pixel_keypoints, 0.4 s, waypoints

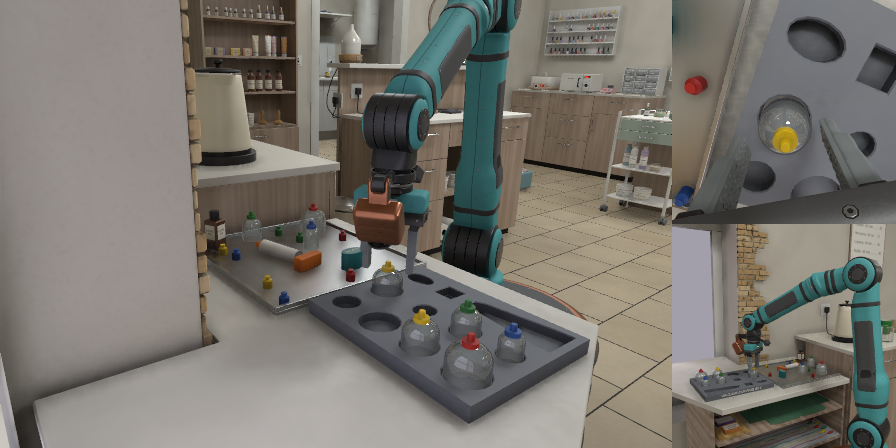R 84 62 823, -2 95 30, 95 11 -30, 60. Camera 1096, 2 -95 -30

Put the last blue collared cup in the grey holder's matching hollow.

R538370526
